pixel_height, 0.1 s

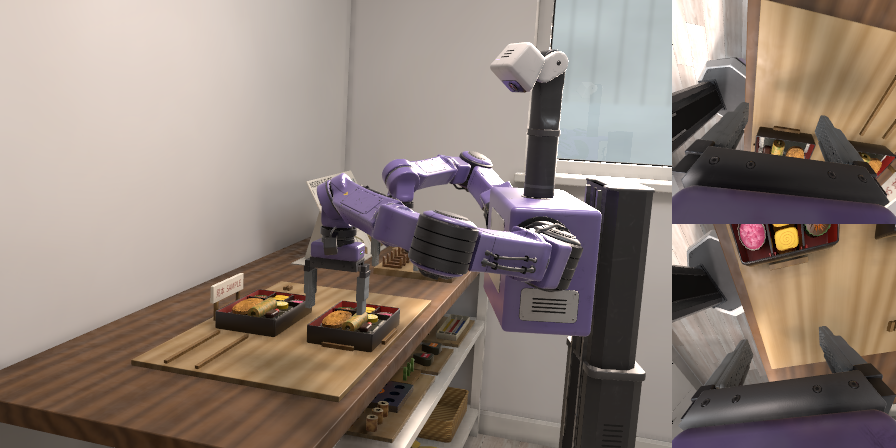R 162 408 1867, 0 100 0, -94 0 34, 94. L 15 407 1466, 0 100 0, -94 0 34, 94. Base. Camera 542, 1 17 99, 100 -4 0

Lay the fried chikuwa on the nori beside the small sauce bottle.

R395262133 L334304135499500500500 B500500500
